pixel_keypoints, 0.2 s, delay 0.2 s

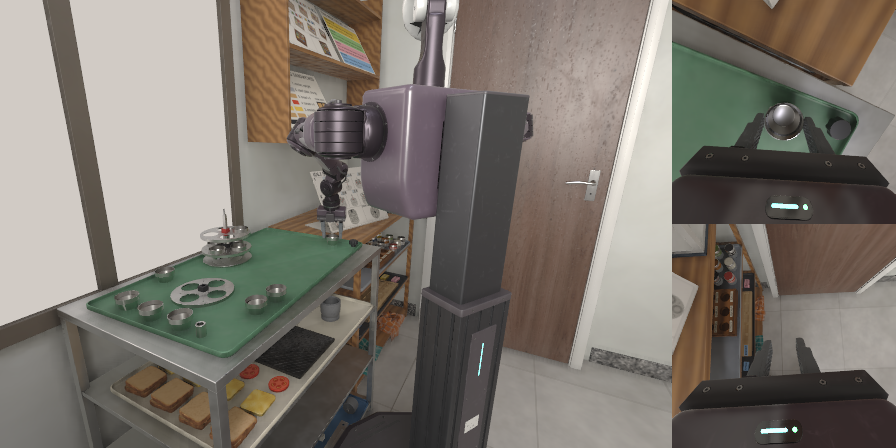R 427 -111 1504, 20 72 67, 91 12 -41, 34. L -15 45 1397, 2 90 43, 99 5 -15, 56. Base. Camera 464, 1 -96 -27

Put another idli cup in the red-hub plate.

R596428500 L495473498503515499487513497 B500500500
